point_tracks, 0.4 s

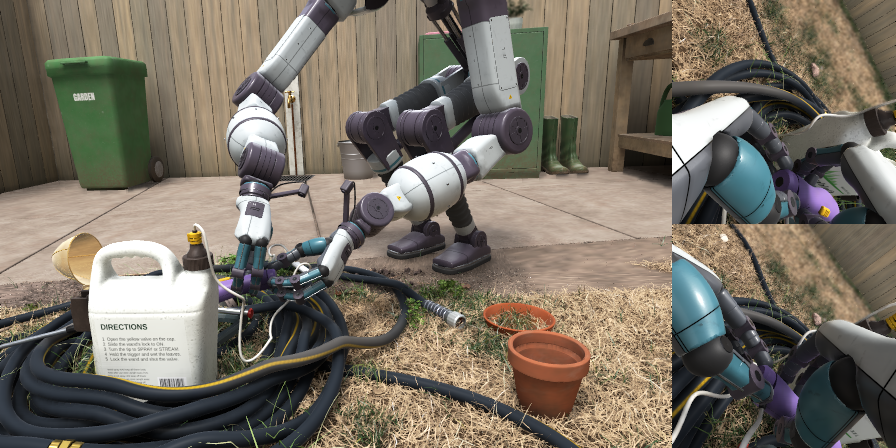R -173 116 967, -18 96 20, 4 21 -98, 27, tips 14 35 152, 34 81 155, 4 84 155. L -118 102 966, -96 27 0, -19 -66 72, 25, tips 21 -35 152, 30 -79 153, 5 -81 154. Camera 494, -4 -97 -23
0: (257.2, 222.9, 0.944)
1: (250.0, 277.0, 0.990)
2: (246.8, 284.6, 0.944)
3: (0.014, 0.035, 0.152)
4: (0.034, 0.081, 0.155)
5: (0.004, 0.084, 0.155)
10: (333.9, 257.9, 0.967)
11: (275.0, 265.9, 0.983)
12: (277.3, 282.6, 0.950)
13: (0.021, -0.035, 0.152)
14: (0.030, -0.079, 0.153)
15: (0.005, -0.081, 0.154)

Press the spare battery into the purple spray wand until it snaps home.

0: (260.9, 221.3, 0.943)
1: (253.4, 276.8, 0.981)
2: (251.6, 281.9, 0.950)
3: (0.026, 0.080, 0.132)
4: (0.030, 0.051, 0.141)
5: (0.006, 0.065, 0.148)
10: (329.6, 258.5, 0.966)
11: (271.1, 269.1, 0.977)
12: (272.5, 280.3, 0.955)
13: (0.027, -0.080, 0.131)
14: (0.029, -0.051, 0.142)
15: (0.006, -0.065, 0.147)
